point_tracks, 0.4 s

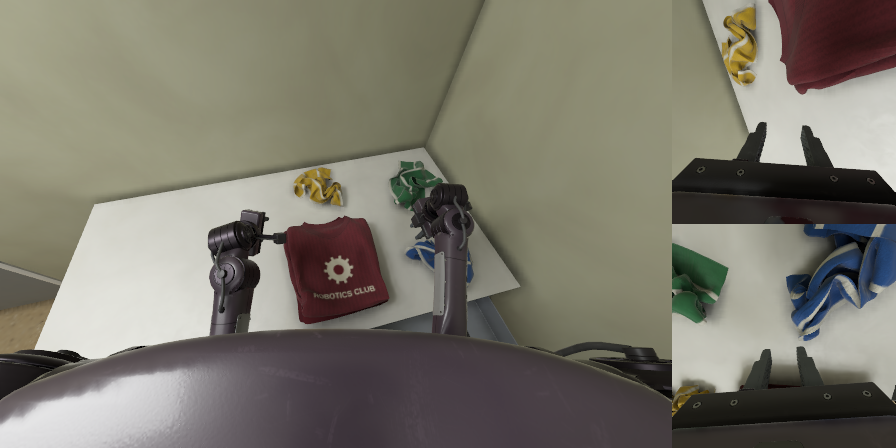R 265 22 734, -4 41 91, 25 89 -39, 33. L -217 12 669, 0 -10 99, -17 98 10, 45. Base. Head 0 57. Camera 1557, 0 -54 -84
0: (431.5, 213.0, 0.625)
1: (412.6, 222.5, 0.744)
2: (418.9, 236.9, 0.724)
10: (246.5, 232.8, 0.550)
11: (260.7, 237.6, 0.673)
12: (263.8, 216.3, 0.666)
base: (0.000, 0.000, 0.000)
head: (0.001, 1.001)

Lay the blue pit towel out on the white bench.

0: (446.3, 212.6, 0.663)
1: (427.0, 224.7, 0.780)
2: (434.0, 237.9, 0.755)
10: (246.5, 232.9, 0.550)
11: (260.7, 237.7, 0.672)
12: (263.8, 216.3, 0.666)
